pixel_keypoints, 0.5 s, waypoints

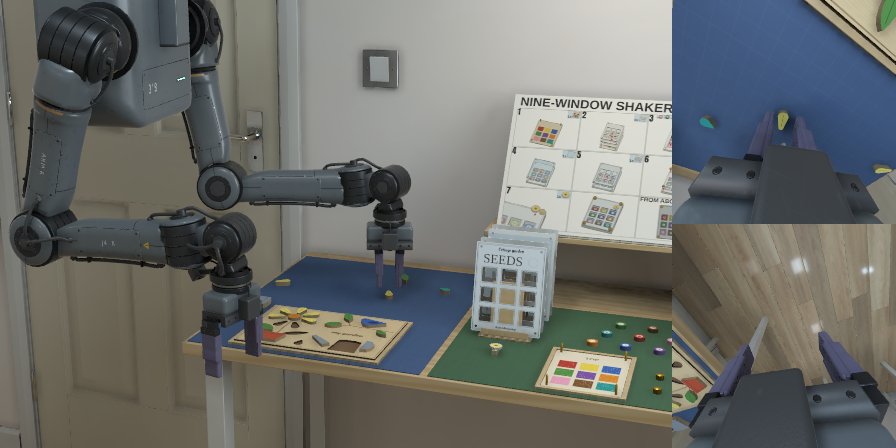R -168 222 1696, 1 96 26, -55 22 -81, 94. L 111 118 2158, 0 97 26, -100 -1 3, 30. Base. Camera 720, 0 -97 -26

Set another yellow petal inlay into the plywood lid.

R395596500 L552517503540599503563599503 B500500500
